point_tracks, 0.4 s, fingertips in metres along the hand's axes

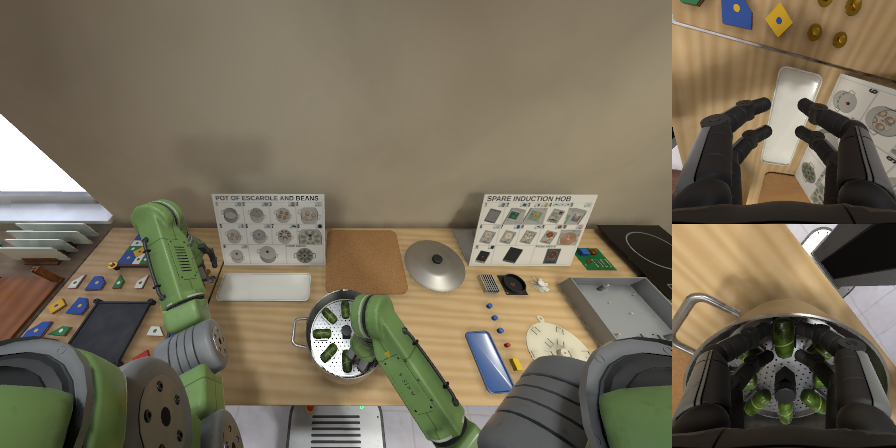R 85 353 621, 5 69 73, -70 54 -47, 26, tips 19 -22 146, 18 20 146, -18 20 146, -18 -21 146. L -405 151 705, 0 65 76, -21 -74 64, 29, tips 19 22 146, 18 -23 146, -18 -22 146, -18 22 146. Base. Head 0 49. Camera 824, 0 -65 -76
0: (368.3, 336.6, 0.534)
1: (371.0, 343.8, 0.632)
2: (360.5, 357.2, 0.610)
3 thumb: (0.019, -0.022, 0.146)
4 index: (0.018, 0.020, 0.146)
5 middle: (-0.018, 0.020, 0.146)
6 ring: (-0.018, -0.021, 0.146)
10: (186.9, 249.9, 0.613)
11: (207.3, 264.5, 0.720)
12: (204.8, 278.2, 0.689)
13 thumb: (0.019, 0.022, 0.146)
14 index: (0.018, -0.023, 0.146)
15 middle: (-0.018, -0.022, 0.146)
16 ring: (-0.018, 0.022, 0.146)
base: (0.000, 0.000, 0.000)
head: (0.001, 0.861)

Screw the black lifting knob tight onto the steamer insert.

0: (367.7, 337.7, 0.541)
1: (370.5, 344.3, 0.640)
2: (359.6, 358.2, 0.617)
3 thumb: (0.019, -0.021, 0.147)
4 index: (0.018, 0.021, 0.147)
5 middle: (-0.018, 0.021, 0.147)
6 ring: (-0.018, -0.021, 0.147)
10: (186.8, 249.9, 0.614)
11: (207.3, 264.5, 0.720)
12: (204.8, 278.2, 0.689)
14 index: (0.018, -0.022, 0.146)
16 ring: (-0.018, 0.021, 0.146)
head: (-0.002, 0.861)
